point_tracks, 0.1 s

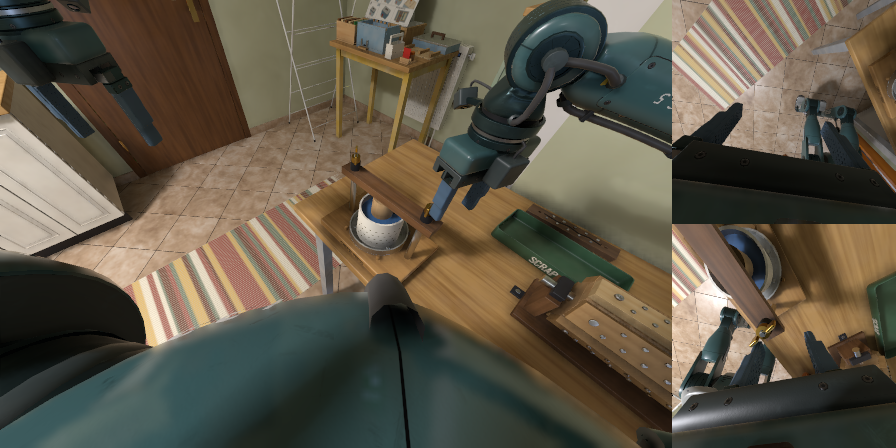R 193 -29 365, 0 63 78, 93 -28 22, 56. L -328 -138 333, 0 62 79, 98 15 -12, 110. Base. Camera 477, 0 -62 -79
0: (493.5, 137.0, 0.272)
1: (433.7, 211.4, 0.357)
2: (471.6, 199.3, 0.374)
10: (27.2, 24.1, 0.239)
11: (153.2, 134.9, 0.325)
12: (77.3, 126.2, 0.340)
base: (0.000, 0.000, 0.000)

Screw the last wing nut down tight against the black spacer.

0: (474.1, 132.1, 0.281)
1: (422.5, 206.1, 0.365)
2: (455.8, 194.0, 0.383)
10: (26.9, 24.1, 0.239)
11: (153.0, 134.9, 0.325)
12: (77.2, 126.2, 0.340)
